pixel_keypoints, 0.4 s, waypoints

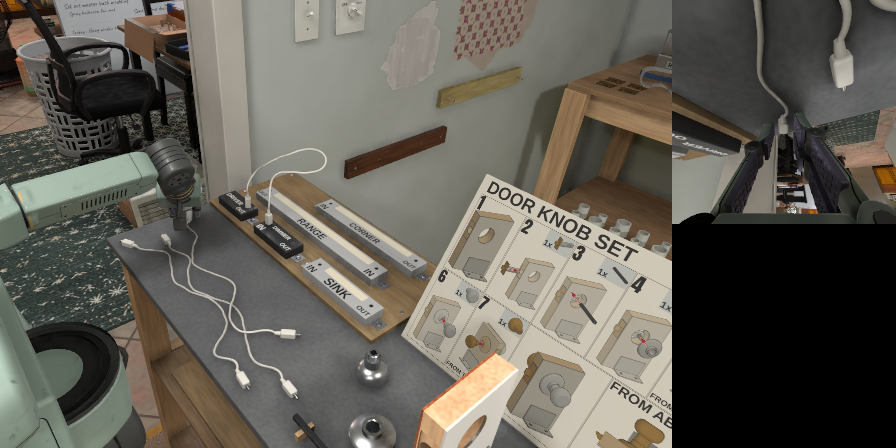R -330 -27 1141, -14 32 94, -98 6 -17, 24. Base. Camera 659, 4 -83 -56

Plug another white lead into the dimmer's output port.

R344451501357481499347481502 B500500500
